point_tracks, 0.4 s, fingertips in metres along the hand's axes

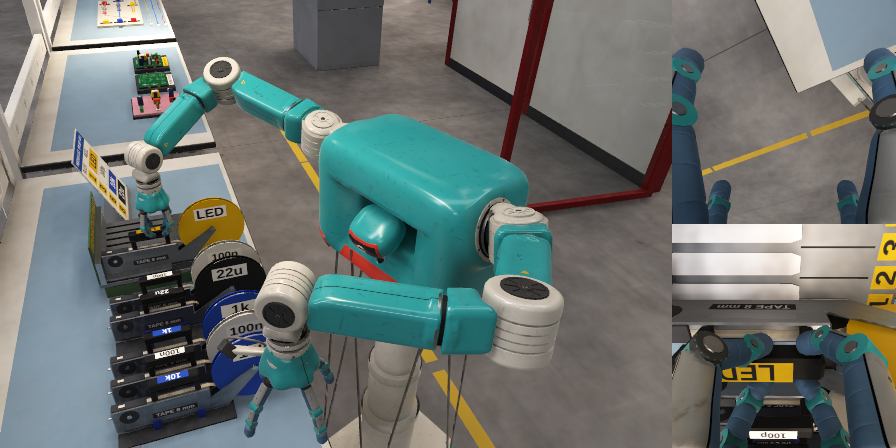R -471 17 1416, -2 84 55, 90 25 -35, 26, tips 0 -20 122, 21 0 123, 0 20 123, -19 0 123. L -67 267 801, -2 82 57, -64 -45 62, 126, tips 0 73 123, 73 0 123, 0 -73 123, -73 0 123. Base. Camera 1848, 2 -82 -57
0: (149.5, 189.9, 1.350)
1: (150.5, 227.1, 1.424)
2: (164.3, 231.5, 1.407)
3 thumb: (0.000, -0.020, 0.122)
4 index: (0.021, 0.000, 0.123)
5 middle: (0.000, 0.020, 0.123)
6 ring: (-0.019, 0.000, 0.123)
10: (287.9, 346.0, 0.732)
11: (263.1, 371.2, 0.846)
12: (320.9, 435.1, 0.755)
13 thumb: (0.000, 0.073, 0.123)
14 index: (0.073, 0.000, 0.123)
15 middle: (0.000, -0.073, 0.123)
16 ring: (-0.073, 0.000, 0.123)
base: (0.000, 0.000, 0.000)

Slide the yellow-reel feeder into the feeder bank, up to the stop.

0: (149.4, 190.9, 1.351)
1: (148.4, 227.4, 1.427)
2: (166.2, 233.1, 1.407)
3 thumb: (0.000, -0.028, 0.122)
4 index: (0.026, 0.000, 0.123)
5 middle: (0.000, 0.026, 0.123)
6 ring: (-0.027, 0.000, 0.123)
10: (287.1, 346.3, 0.732)
11: (262.5, 371.5, 0.846)
12: (320.2, 435.4, 0.755)
